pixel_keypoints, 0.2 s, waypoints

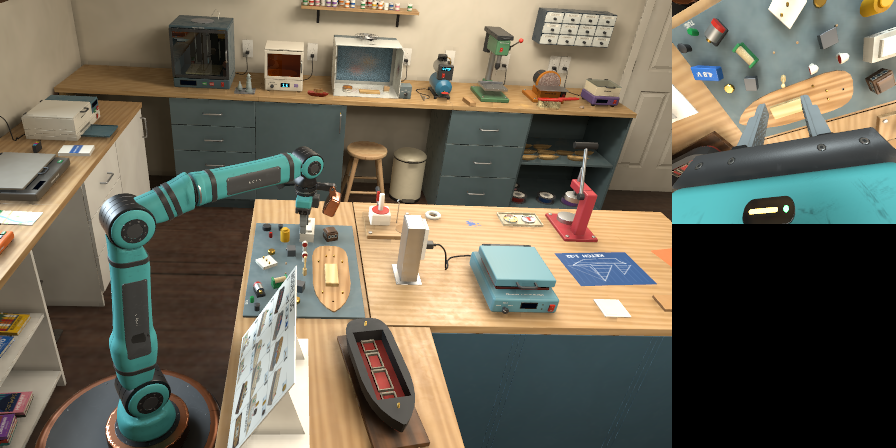R -104 5 1804, -7 86 51, 8 -50 86, 46. Base. Camera 1127, 6 -86 -51

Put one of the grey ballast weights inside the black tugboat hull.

R466489492462544493468529493 B500500500
